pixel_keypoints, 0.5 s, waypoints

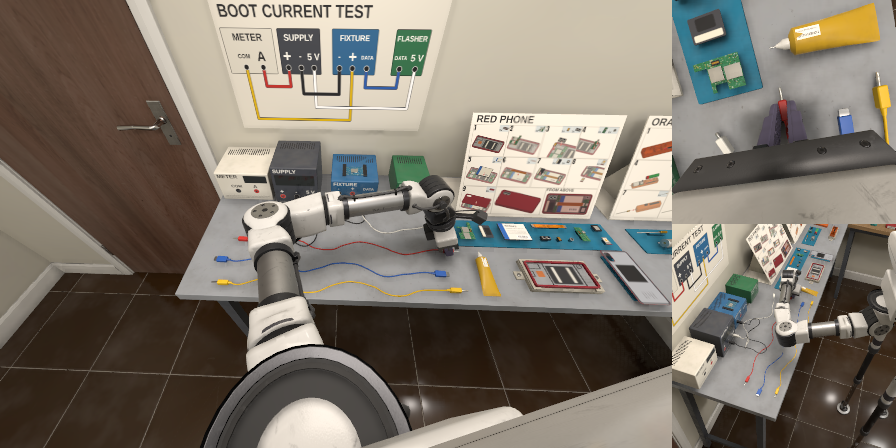R 315 70 707, 43 62 66, -7 75 -66, 11. Camera 595, 0 -66 -76

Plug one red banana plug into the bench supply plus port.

R595473426600509441604519450
